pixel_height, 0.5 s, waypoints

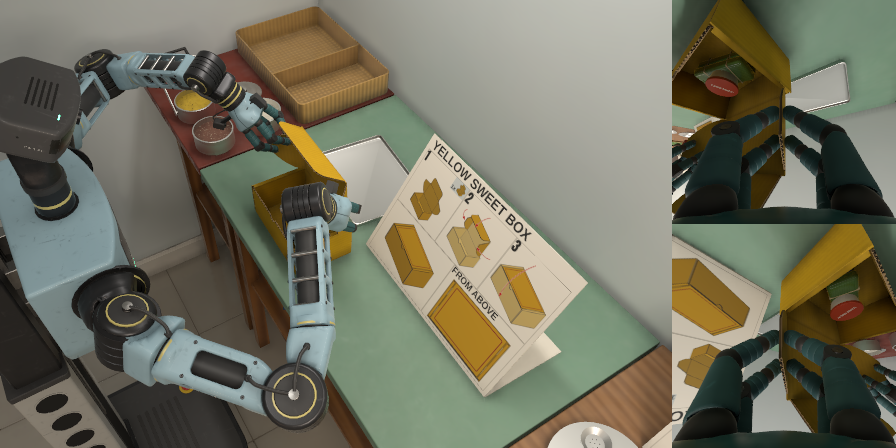R 8 895 797, 25 77 59, -93 3 36, 1, tips 19 -10 131, 19 7 131, -19 10 131, -19 -7 131. L -125 895 1017, 64 77 -6, 12 -3 99, 0, tips 19 5 131, 19 -11 131, -19 -9 131, -19 8 130. Base. Camera 1065, 0 76 65, 100 0 0

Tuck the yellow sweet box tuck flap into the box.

R339214170500500500568t500467500i500536500m500533500r500465500 L279140170500500500571t500538500i500467500m500466500r500535501 B499500500
